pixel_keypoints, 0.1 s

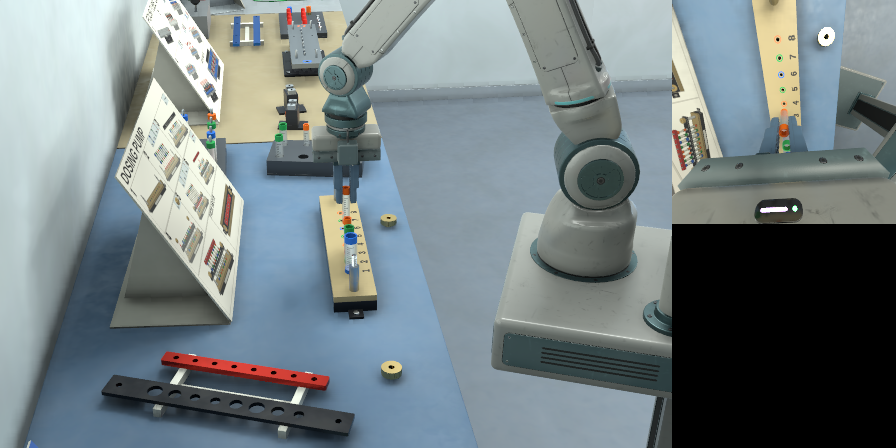R 17 -49 1584, 1 87 49, 100 -4 6, 12. Base. Camera 844, -1 -88 -48

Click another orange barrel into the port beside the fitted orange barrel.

R509364502503461502515460502 B500500500
